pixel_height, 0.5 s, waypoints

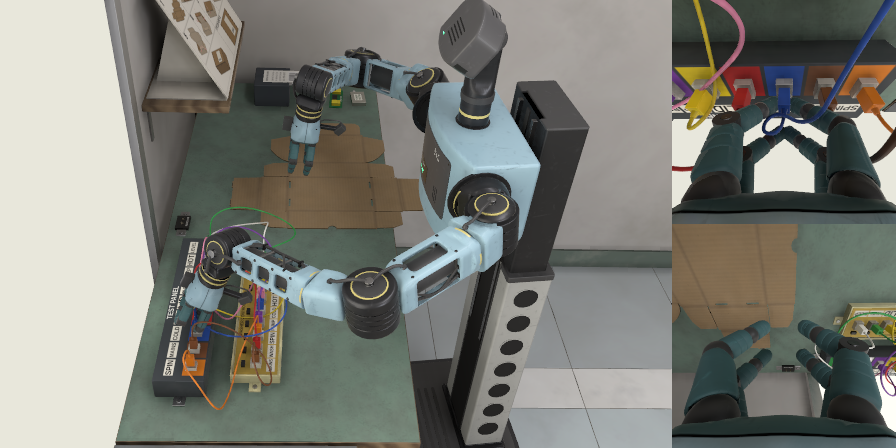R -52 990 1411, -15 99 0, 2 0 -100, 28, tips 18 -22 131, 19 22 131, -19 22 131, -19 -22 131. L -260 1085 986, -42 91 0, 0 0 -100, 4, tips 18 10 129, 19 -10 130, -19 -4 128, -19 5 129. Base. Camera 1173, 2 64 77, 100 -4 0

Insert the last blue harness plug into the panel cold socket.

R298163183t500500500i500500500m500500500r500500500 L191312110500500501519t500511503i500489501m500484503r500514502 B500500500
